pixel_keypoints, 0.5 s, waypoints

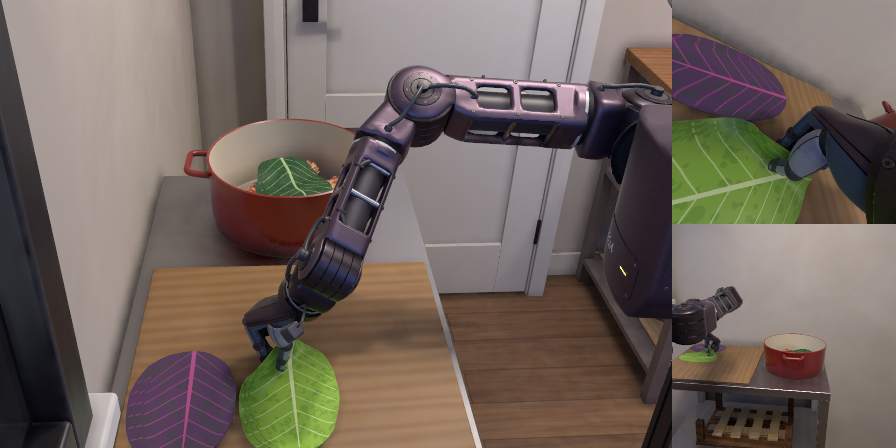R -91 187 1051, 3 85 52, -86 -25 46, 2, tips 12 22 105, 19 37 104, 4 37 105, -8 33 50, -18 33 45. Base. Camera 763, 2 -84 -55

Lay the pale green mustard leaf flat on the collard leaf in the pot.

R437526467450642470439636468t501515496i498496498m500495497r500501498l500501498 B500500500
